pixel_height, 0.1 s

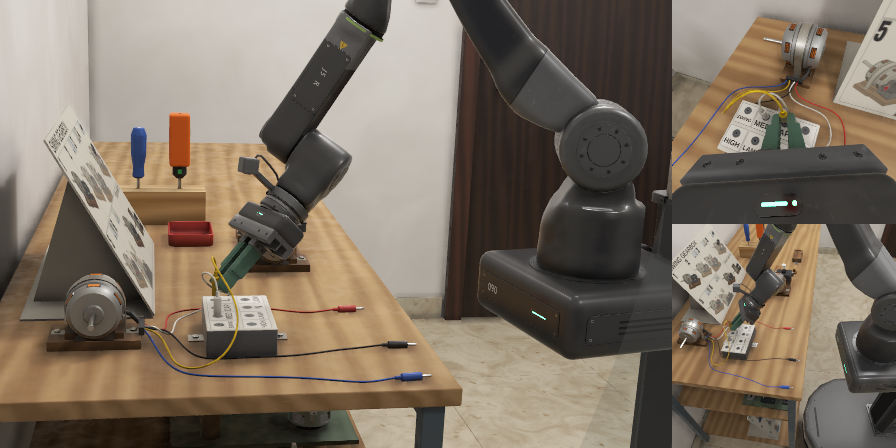R -144 406 1334, -59 70 -40, -56 0 83, 9. Camera 484, 1 23 97, 100 -4 0

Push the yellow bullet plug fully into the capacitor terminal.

R223284073500500500491
